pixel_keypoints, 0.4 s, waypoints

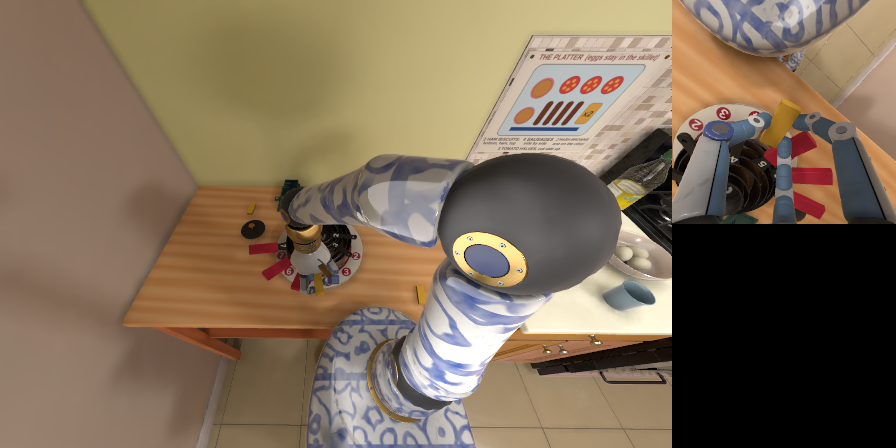R -54 154 590, 5 73 68, -99 13 -7, 25, tips 0 -24 147, 17 9 145, -16 10 145. Base. Head 0 52. Camera 707, 0 -62 -78

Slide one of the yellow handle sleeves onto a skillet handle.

R493545545502586535491591531t500519491i493487495m507486494 B500500500
